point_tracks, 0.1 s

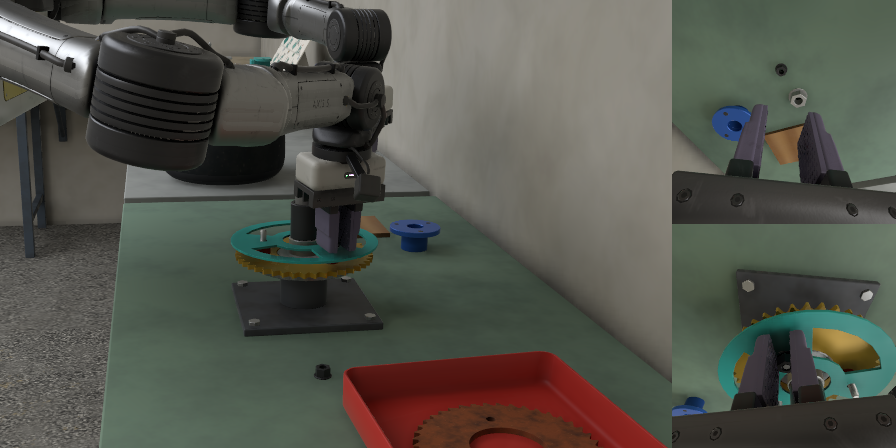R 1 17 1093, -6 94 33, -89 10 -44, 14. L 27 -96 1309, -3 96 27, -95 -11 30, 30. Base. Camera 418, 3 -96 -27
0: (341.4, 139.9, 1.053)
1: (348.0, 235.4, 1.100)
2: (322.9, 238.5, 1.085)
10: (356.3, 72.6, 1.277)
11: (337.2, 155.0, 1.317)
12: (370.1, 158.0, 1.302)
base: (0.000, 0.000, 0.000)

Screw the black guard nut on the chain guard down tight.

0: (332.9, 140.1, 1.050)
1: (342.1, 237.5, 1.091)
2: (319.6, 237.1, 1.091)
10: (356.0, 72.6, 1.278)
11: (336.9, 155.0, 1.317)
12: (369.8, 158.0, 1.302)
